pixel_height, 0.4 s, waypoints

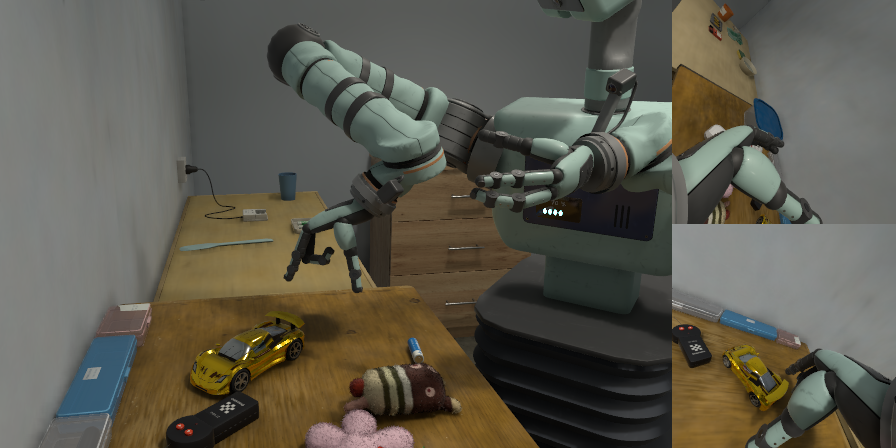R -19 281 720, -11 97 -22, -93 -2 37, 59, tips 13 -10 103, 13 87 104, 6 36 62. L 152 100 590, -97 -14 18, 23 -37 90, 81, tips 13 10 103, 18 -89 104, 3 -89 105. Camera 397, 0 27 96, 100 0 0

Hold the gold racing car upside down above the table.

R269269130486526505501t500499500i500502500m500500500 L485159297500500500500
